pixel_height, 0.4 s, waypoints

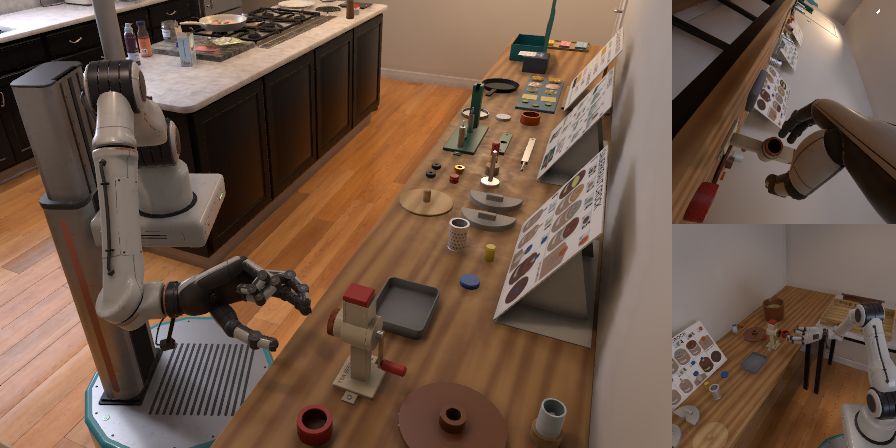R -93 666 734, 84 13 -53, 55 -19 81, 75, tips 21 18 177, 34 115 178, 9 115 178, -14 57 94, -30 55 85. Base. Camera 789, 0 53 85, 100 0 0

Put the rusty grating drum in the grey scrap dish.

R307312124483485493501t500500500i500500500m500501500r500501499l500500500
